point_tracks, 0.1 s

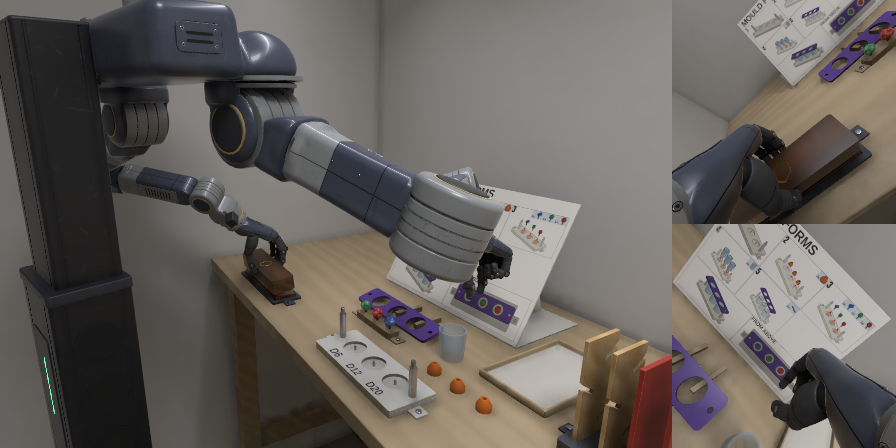R 267 124 904, 1 97 26, 73 -18 66, 9, tips 15 30 124, 15 64 126, 6 43 74, -10 40 66, -22 39 59. L -174 107 1205, 9 94 33, -90 22 -38, 50, tips 15 -13 124, 21 -78 125, 4 -78 125, -13 -77 122, -28 -75 109. Base. Camera 469, -1 -97 -26
0: (479.6, 227.6, 0.873)
1: (471.1, 290.5, 0.894)
2: (479.1, 286.3, 0.913)
3: (0.015, 0.030, 0.124)
4: (0.015, 0.064, 0.126)
5: (0.006, 0.043, 0.074)
6: (-0.010, 0.040, 0.066)
7: (-0.022, 0.039, 0.059)
10: (260.0, 220.5, 1.165)
11: (253.3, 268.5, 1.192)
12: (279.6, 261.6, 1.218)
13: (0.015, -0.013, 0.124)
14: (0.021, -0.078, 0.125)
15: (0.004, -0.078, 0.125)
16: (-0.013, -0.077, 0.122)
17: (-0.028, -0.075, 0.109)
base: (0.000, 0.000, 0.000)

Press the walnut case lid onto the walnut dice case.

0: (479.7, 227.7, 0.873)
1: (471.1, 290.6, 0.894)
2: (479.3, 286.3, 0.914)
7: (-0.021, 0.039, 0.059)
10: (260.4, 222.2, 1.167)
11: (256.5, 269.3, 1.197)
12: (277.3, 263.8, 1.218)
13: (0.015, -0.049, 0.115)
14: (0.020, -0.059, 0.121)
15: (0.004, -0.067, 0.123)
16: (-0.013, -0.072, 0.121)
17: (-0.027, -0.074, 0.109)
